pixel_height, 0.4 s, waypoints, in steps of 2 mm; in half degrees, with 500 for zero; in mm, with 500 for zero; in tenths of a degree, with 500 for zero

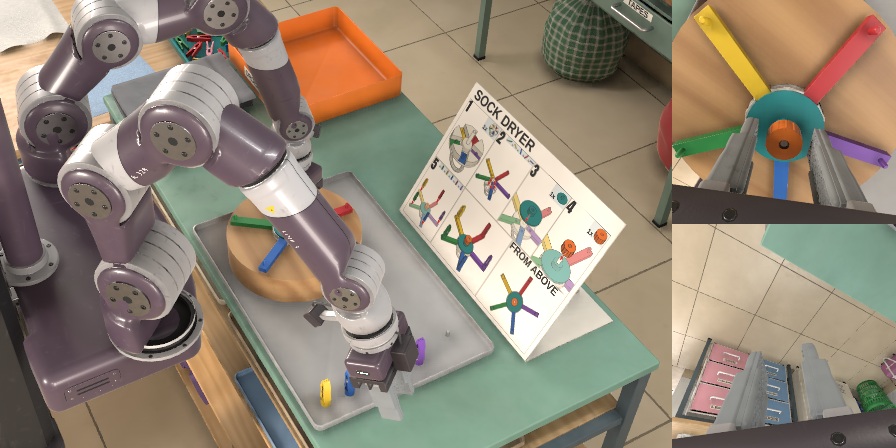R 88 1096 779, 27 96 -9, 38 -2 93, 33. L -67 1281 1315, -1 100 0, 82 1 -57, 46. Base. Camera 2247, 1 71 71, 100 -1 0

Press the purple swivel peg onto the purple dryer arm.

R395397575 L295207492501504497500 B500500500
